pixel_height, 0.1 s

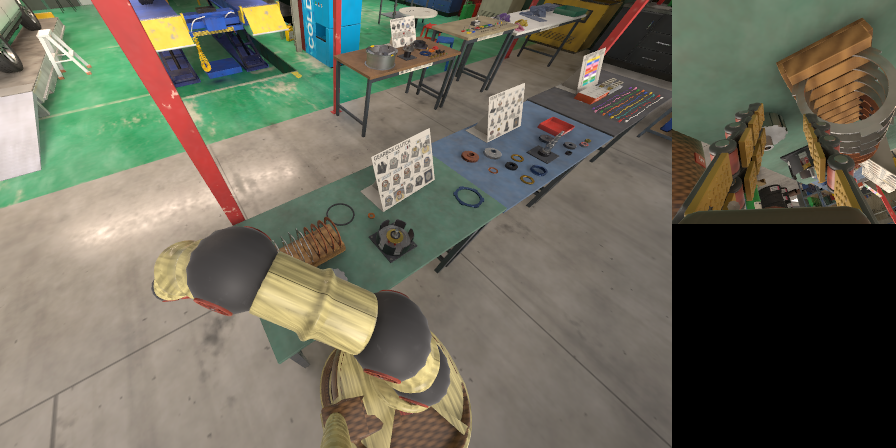R -264 765 312, 55 76 36, -23 -28 93, 38. Base. Camera 930, 0 81 59, 100 -1 0

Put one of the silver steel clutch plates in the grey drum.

R258275165524518497500 B500500500
